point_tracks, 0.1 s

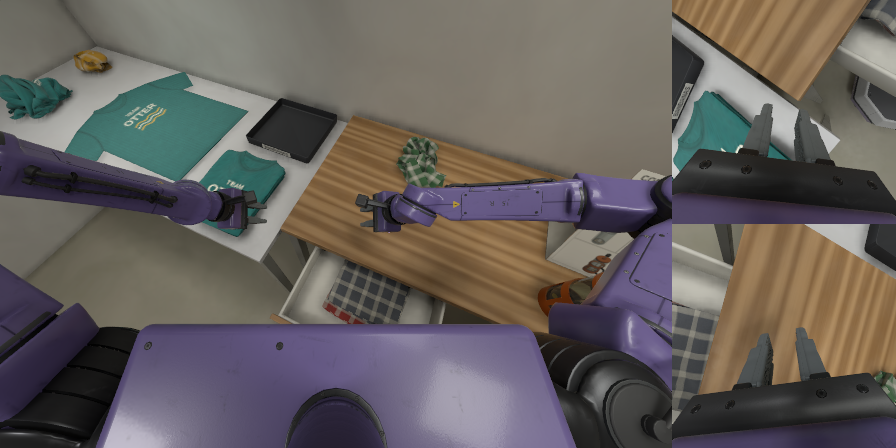R 86 -20 634, -38 9 92, -1 -100 9, 31. L -215 -28 638, 38 7 92, 1 100 -8, 30. Base. Head 0 62. Camera 1521, 0 -47 -88
0: (391.2, 210.2, 0.524)
1: (365.6, 225.0, 0.632)
2: (365.2, 207.3, 0.637)
10: (224.4, 207.2, 0.527)
11: (259.3, 221.7, 0.636)
12: (259.7, 204.4, 0.640)
base: (0.000, 0.000, 0.000)
head: (0.001, 1.083)

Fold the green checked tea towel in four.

0: (392.6, 208.7, 0.525)
1: (367.0, 224.0, 0.634)
2: (366.4, 206.3, 0.638)
10: (224.3, 207.1, 0.528)
11: (259.2, 221.7, 0.636)
12: (259.6, 204.4, 0.641)
